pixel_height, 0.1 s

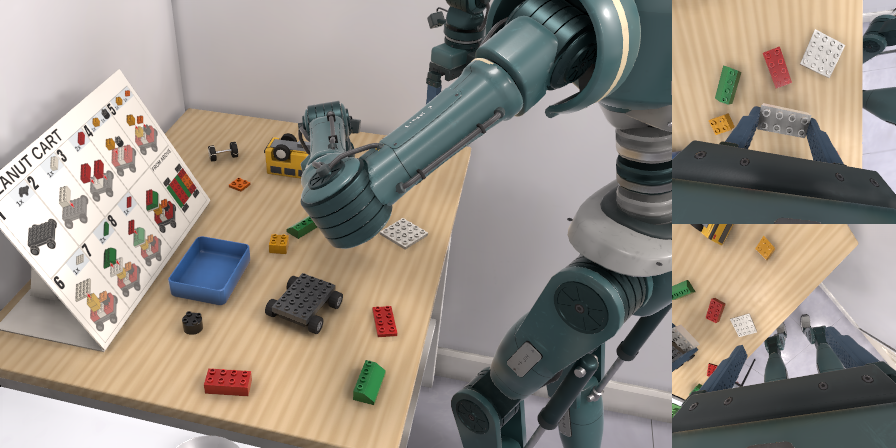R 220 626 1215, 0 100 0, 76 0 66, 110. L 20 749 1046, 14 97 21, 81 0 -59, 63. Base. Camera 840, 0 59 81, 100 -1 0

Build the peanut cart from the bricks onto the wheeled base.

R455105214 L330228098500495500488 B500500500
